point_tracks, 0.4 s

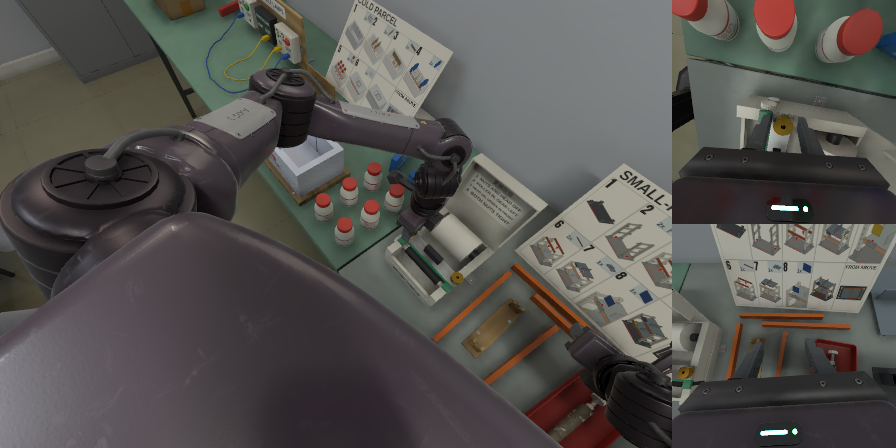R 456 211 533, 47 -2 88, 70 62 -35, 59. L 192 18 763, 0 49 87, 74 -59 33, 38. Base. Camera 767, 0 -49 -87
0: (620.1, 375.1, 0.427)
1: (573.3, 326.8, 0.547)
2: (618.3, 361.2, 0.519)
10: (423.6, 204.3, 0.658)
11: (418.9, 223.3, 0.772)
12: (403.6, 237.1, 0.753)
base: (0.000, 0.000, 0.000)

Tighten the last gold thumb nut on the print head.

0: (620.2, 375.1, 0.427)
1: (573.3, 326.8, 0.547)
2: (618.4, 361.2, 0.519)
10: (423.3, 204.5, 0.659)
11: (408.3, 220.5, 0.777)
12: (413.9, 240.8, 0.749)
